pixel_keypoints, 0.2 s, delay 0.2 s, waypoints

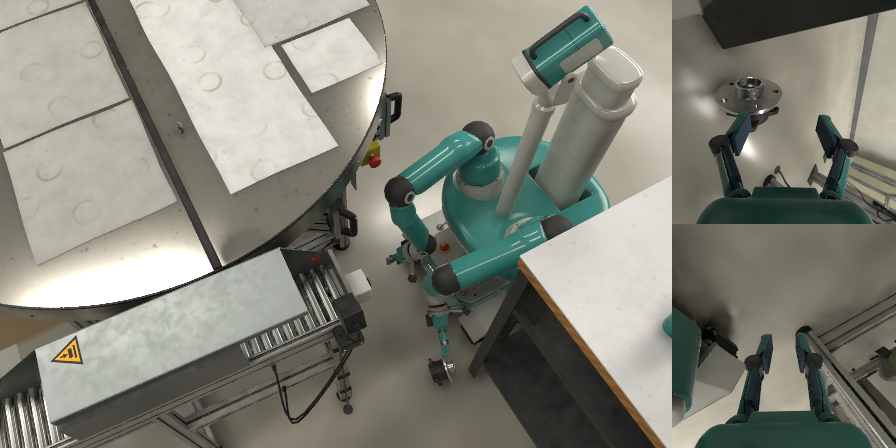R 215 135 2215, -36 28 89, -93 0 -38, 30. L 376 428 2076, 19 97 16, -9 18 -98, 82. Camera 2212, -5 -49 -87

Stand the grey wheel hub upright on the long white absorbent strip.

R572541500 L601637495604690511607676492
